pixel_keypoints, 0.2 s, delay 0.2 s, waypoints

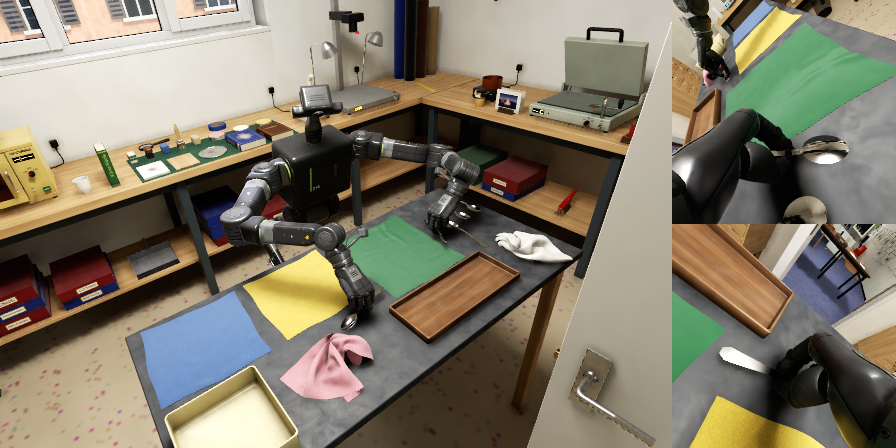R 74 232 1120, 8 84 54, 61 39 -69, 0, tips 15 42 123, 23 51 124, 6 52 124, -10 40 64, -21 39 58. L 355 20 1408, 8 84 54, 82 -36 44, 0, tips 15 -43 122, 24 -50 125, 5 -50 123, -10 -40 60, -21 -39 54. Base. Camera 823, -8 -84 -54

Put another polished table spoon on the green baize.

R524572499520614508531628490t500482502i501518501m500518502r500500502l500500501 L601462499602503501596508497t500507501i501493500m500494501r500500502l500500501 B500500499
